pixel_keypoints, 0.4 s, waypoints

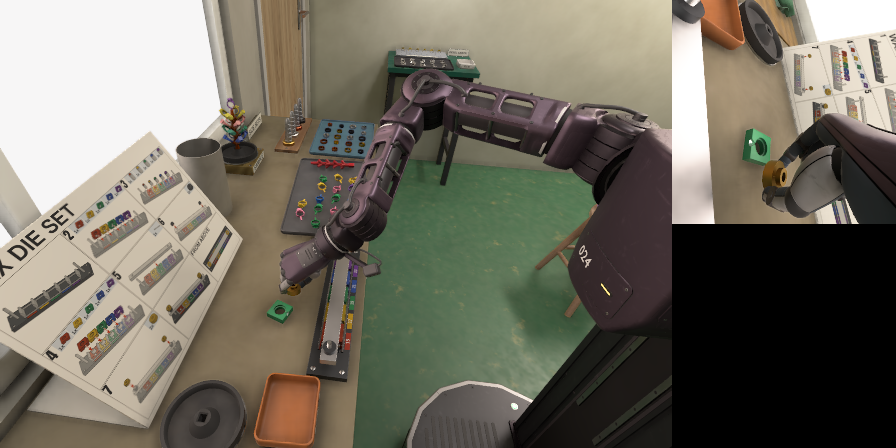R -81 121 679, -29 55 79, -84 25 -48, 12, tips 12 23 105, 12 57 105, 6 38 53, -8 35 48, -18 35 43. Camera 568, 3 -78 -63

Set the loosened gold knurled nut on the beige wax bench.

R453520535459576514449576534t501515496i503485496m500500500r500501499l500499501
